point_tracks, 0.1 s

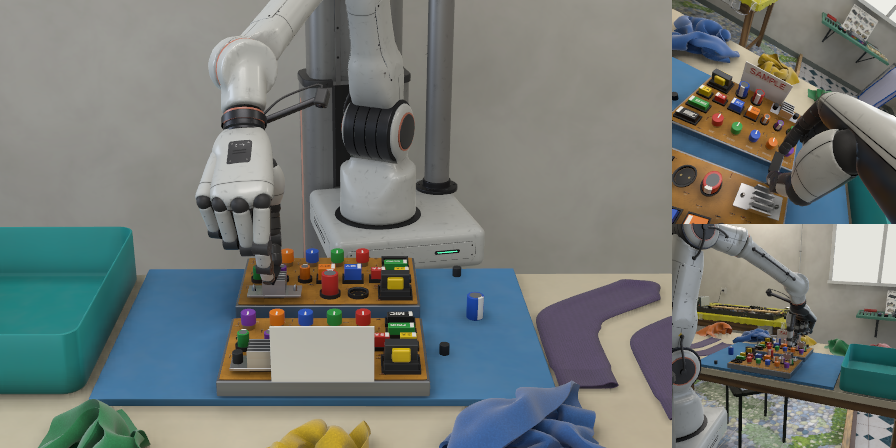R -94 56 1411, 14 92 35, -12 37 -92, 17, tips 22 40 176, 21 92 178, 9 63 90, -14 59 80, -31 59 73. Base. Camera 684, -1 -93 -37
0: (254.5, 183.6, 1.369)
1: (271.4, 257.4, 1.428)
2: (266.8, 267.9, 1.394)
3: (0.022, 0.040, 0.176)
4: (0.021, 0.092, 0.178)
5: (0.009, 0.063, 0.090)
6: (-0.014, 0.059, 0.080)
7: (-0.031, 0.059, 0.073)
base: (0.000, 0.000, 0.000)

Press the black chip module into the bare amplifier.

0: (298.0, 179.9, 1.378)
1: (299.6, 255.5, 1.433)
2: (297.6, 261.7, 1.413)
3: (0.023, 0.048, 0.175)
4: (0.022, 0.084, 0.176)
5: (0.009, 0.064, 0.089)
6: (-0.014, 0.060, 0.080)
7: (-0.031, 0.060, 0.072)
